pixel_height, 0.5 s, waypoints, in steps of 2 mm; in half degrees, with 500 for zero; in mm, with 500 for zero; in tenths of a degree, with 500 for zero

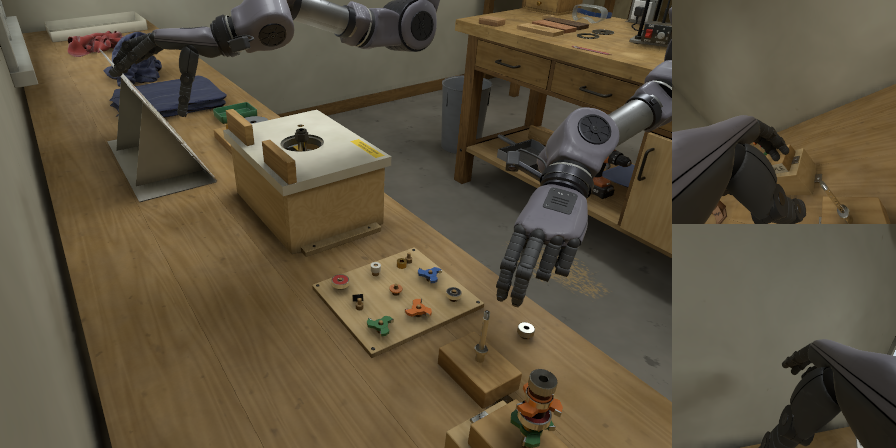R -308 274 863, -57 80 -18, -82 -56 11, 96, tips 15 -12 123, 26 105 124, 5 106 125, -16 106 122, -40 102 103. L 222 446 552, -23 93 -29, 46 37 81, 60, tips 15 -9 124, 24 -84 125, 5 -85 125, -11 -40 66, -27 -38 59. Base. Camera 1463, -1 53 85, 100 3 0

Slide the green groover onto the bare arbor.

R150088595 L515285508500500500501t500500500i500500500m500500500r500500500l500501500 B500409500
